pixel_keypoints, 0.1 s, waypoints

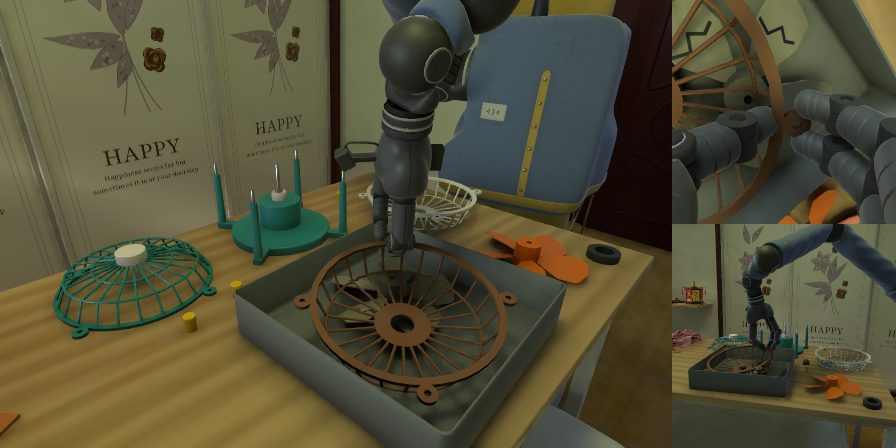R 84 21 616, 0 76 65, -3 -65 76, 10, tips 0 -16 175, 15 17 177, -15 16 177. Base. Camera 384, -1 -90 -43

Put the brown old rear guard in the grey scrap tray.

R563417502557533496553508506t500490501i500510500m500510500 B500500499
